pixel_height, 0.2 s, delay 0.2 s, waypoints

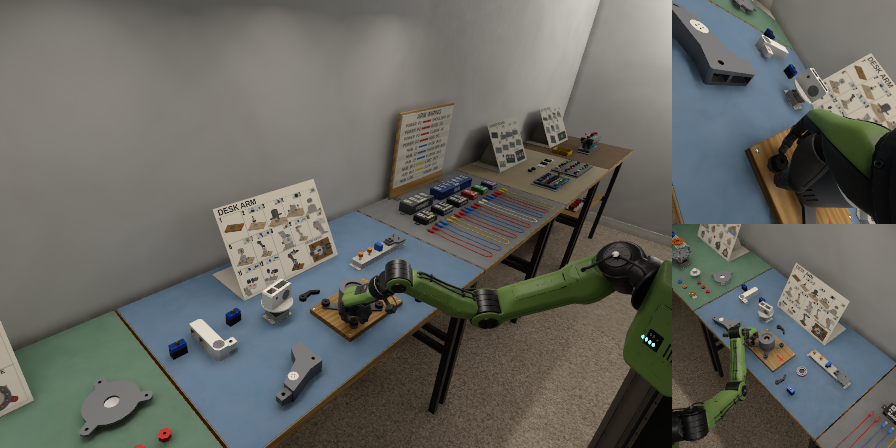R 101 783 913, 6 98 20, -97 0 26, 16, tips 11 25 124, 19 68 125, 7 44 69, -10 42 61. Base. Camera 826, 3 46 89, 100 -6 0

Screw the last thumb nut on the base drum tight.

R353319043500501500484t495515499i507485498m500500500r500500499 B500500500
